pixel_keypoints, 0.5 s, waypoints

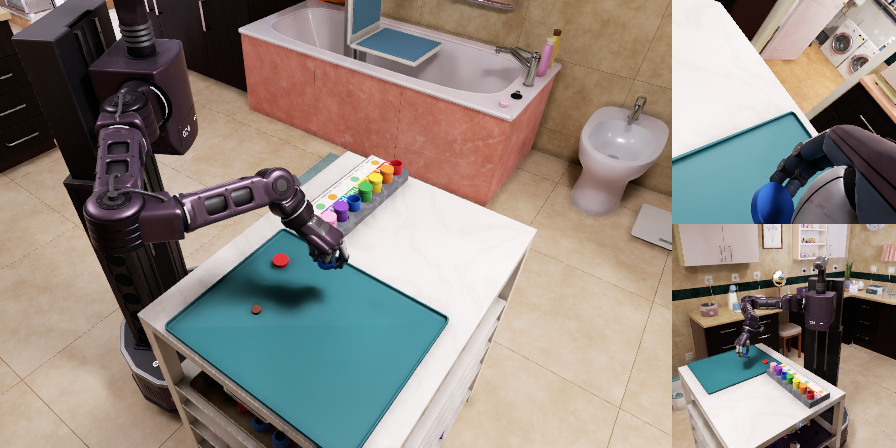R -18 72 988, -1 74 67, 96 20 -20, 30, tips 13 16 104, 20 59 106, 5 59 106, -8 34 48, -18 34 44. Base. Camera 823, 1 -74 -67

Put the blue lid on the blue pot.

R508423602499487591514490598t501513498i499494499m500492498r499501499l500501499 B500500500
